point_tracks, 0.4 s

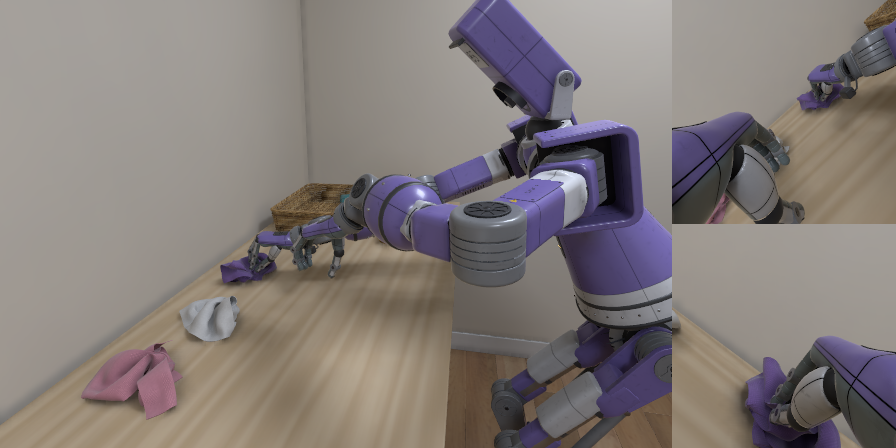R -229 118 1263, -54 79 31, -84 -54 -8, 0, tips 15 37 126, 22 51 126, 5 50 126, -12 47 122. L -35 92 962, -12 91 39, 85 30 -44, 45, tips 15 -17 125, 21 -77 126, 4 -77 125, -13 -77 121. Base. Camera 1333, -3 -95 -30
0: (274.9, 231.5, 1.226)
1: (256.9, 266.5, 1.264)
2: (250.8, 262.7, 1.262)
3: (0.015, 0.037, 0.126)
4: (0.022, 0.051, 0.126)
5: (0.005, 0.050, 0.126)
6: (-0.012, 0.047, 0.122)
10: (324.9, 214.4, 0.915)
11: (331.4, 271.0, 0.947)
12: (306.2, 260.7, 0.976)
13: (0.015, -0.017, 0.125)
14: (0.021, -0.077, 0.126)
15: (0.004, -0.077, 0.125)
16: (-0.013, -0.077, 0.121)
base: (0.000, 0.000, 0.000)

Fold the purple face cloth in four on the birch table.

0: (277.2, 222.3, 1.216)
1: (259.3, 257.9, 1.255)
2: (253.2, 254.1, 1.253)
3: (0.017, 0.059, 0.118)
4: (0.020, 0.038, 0.121)
5: (0.005, 0.043, 0.123)
10: (325.0, 214.4, 0.915)
11: (331.5, 271.0, 0.947)
12: (306.1, 260.7, 0.976)
13: (0.015, -0.016, 0.125)
14: (0.021, -0.077, 0.125)
